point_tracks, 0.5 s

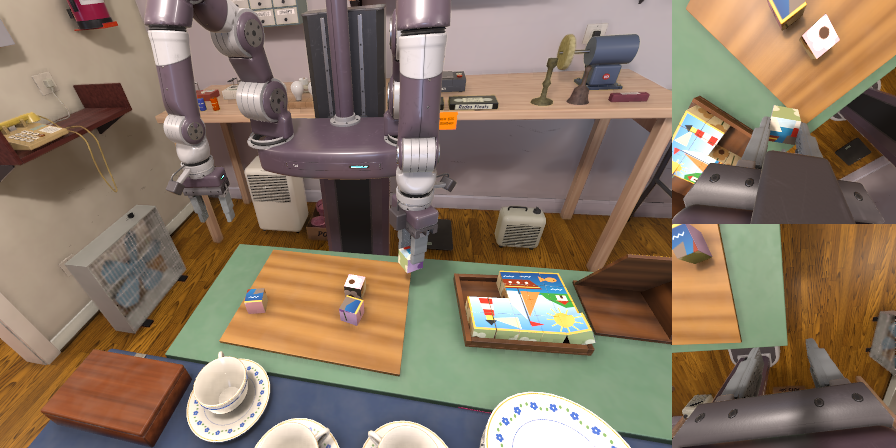R -298 -22 844, 9 80 59, -99 1 14, 60. L 160 56 716, 8 80 59, -36 -53 77, 38. Base. Camera 1357, -9 -80 -59
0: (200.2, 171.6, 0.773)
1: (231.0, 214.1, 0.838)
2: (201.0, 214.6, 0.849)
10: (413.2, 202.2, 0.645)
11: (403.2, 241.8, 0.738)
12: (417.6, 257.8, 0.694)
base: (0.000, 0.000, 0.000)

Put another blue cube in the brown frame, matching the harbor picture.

0: (200.4, 171.5, 0.773)
1: (231.2, 214.0, 0.838)
2: (201.1, 214.5, 0.849)
10: (459.3, 209.7, 0.615)
11: (450.2, 257.0, 0.690)
12: (460.3, 260.0, 0.679)
